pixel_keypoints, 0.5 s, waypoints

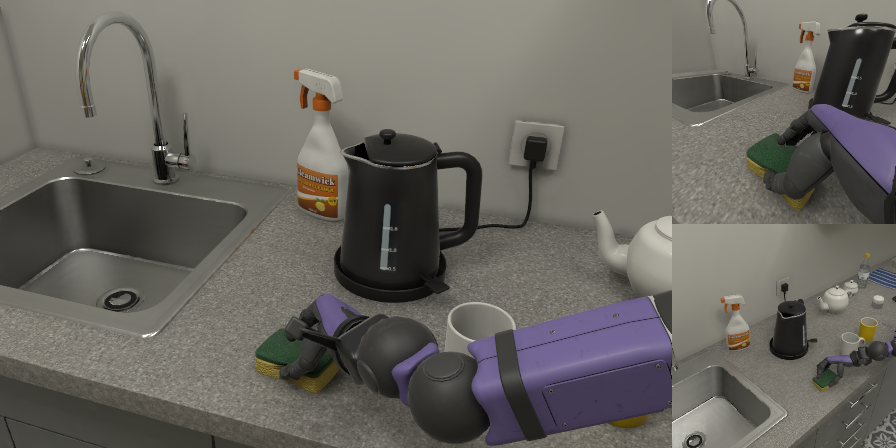R -53 161 773, -57 57 59, 15 -64 76, 43, tips 17 14 122, 21 70 123, 4 74 123, -13 68 120, -27 68 107. Base. Camera 541, 0 -88 -48

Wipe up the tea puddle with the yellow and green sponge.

R488588502431686501437643488t498503500i500499500m500497498r500497499l500500500 B500500500
